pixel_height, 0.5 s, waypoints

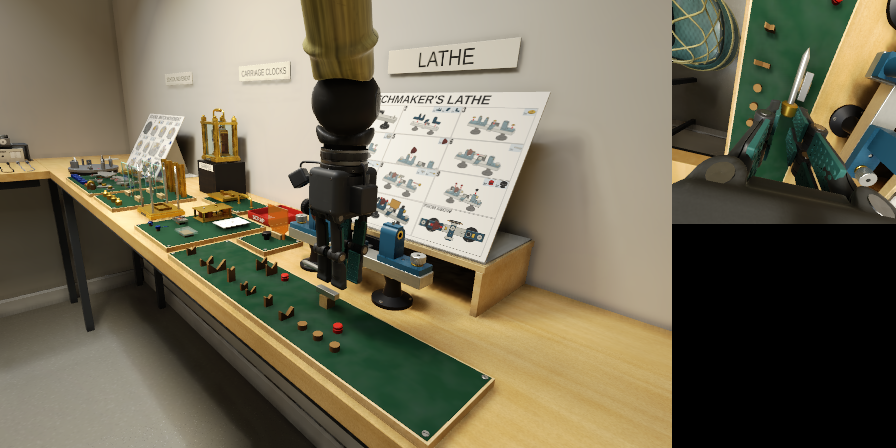R 13 221 508, 0 100 0, 73 0 69, 19. Base. Camera 305, 1 29 96, 100 -3 0

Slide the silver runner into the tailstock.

R447226147499501500481 B500500500
